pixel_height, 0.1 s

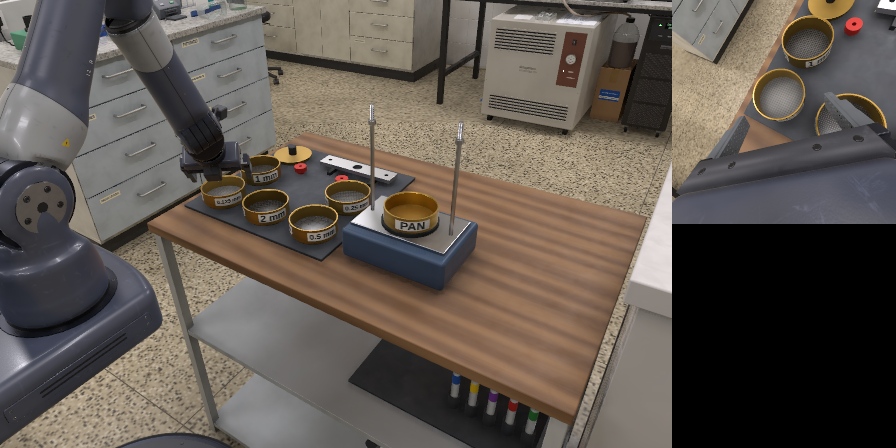R -278 524 1013, -6 75 66, 100 1 9, 110. Base. Camera 628, -2 55 84, 100 4 0

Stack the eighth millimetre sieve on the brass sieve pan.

R218177089500498500500 B500500500
